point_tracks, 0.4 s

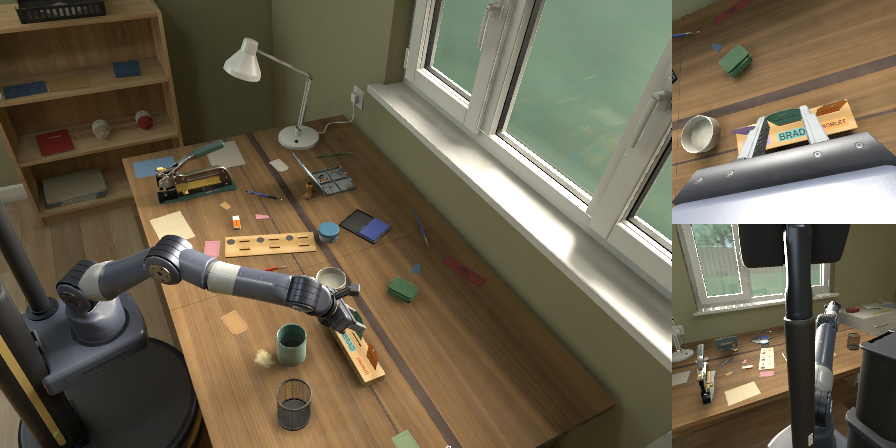R 50 246 1327, 55 40 73, 44 61 -66, 47. Base. Camera 1929, 5 -75 -66
0: (328.5, 305.7, 1.239)
1: (348.6, 309.6, 1.349)
2: (360.6, 328.7, 1.305)
base: (0.000, 0.000, 0.000)

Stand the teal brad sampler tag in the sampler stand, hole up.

0: (328.2, 309.1, 1.248)
1: (349.1, 314.1, 1.354)
2: (359.2, 330.3, 1.317)
